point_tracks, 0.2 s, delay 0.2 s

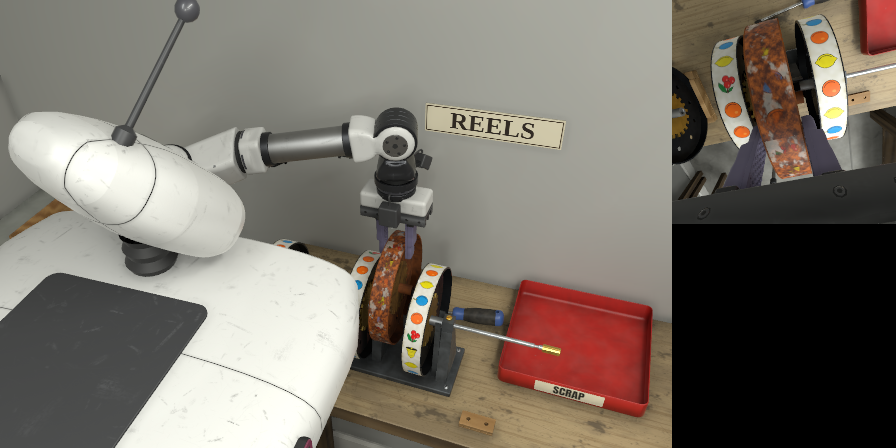R 105 41 1134, 6 80 60, 92 19 -34, 35. Base. Camera 1009, -6 -79 -60
0: (395.3, 189.5, 1.062)
1: (380.5, 243.7, 1.144)
2: (411.0, 250.1, 1.125)
base: (0.000, 0.000, 0.000)

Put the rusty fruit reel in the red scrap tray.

0: (385.4, 139.0, 0.992)
1: (385.5, 197.3, 1.077)
2: (397.1, 199.2, 1.070)
